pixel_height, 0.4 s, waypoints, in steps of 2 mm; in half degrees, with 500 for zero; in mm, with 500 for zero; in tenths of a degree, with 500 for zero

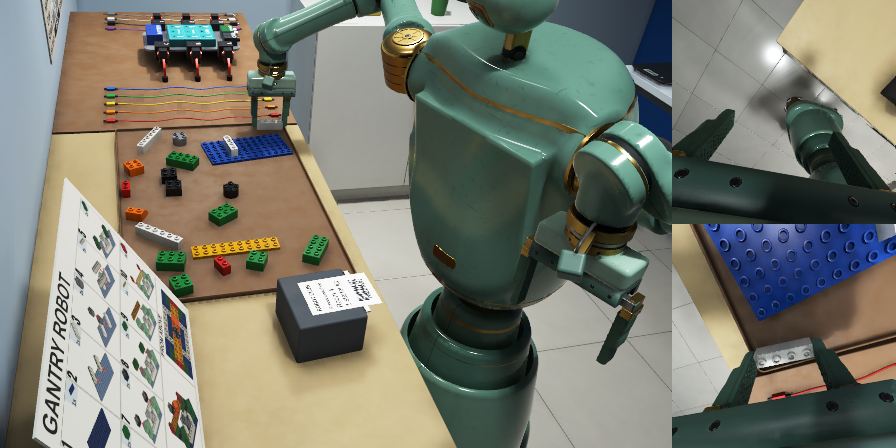R -97 718 1460, -1 100 -1, -98 -1 -21, 63. L 314 505 566, 0 100 0, -65 0 76, 110. Base. Camera 1563, 5 57 82, 100 -9 0

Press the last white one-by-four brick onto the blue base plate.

R268116430500515500490 L560321529 B500500500
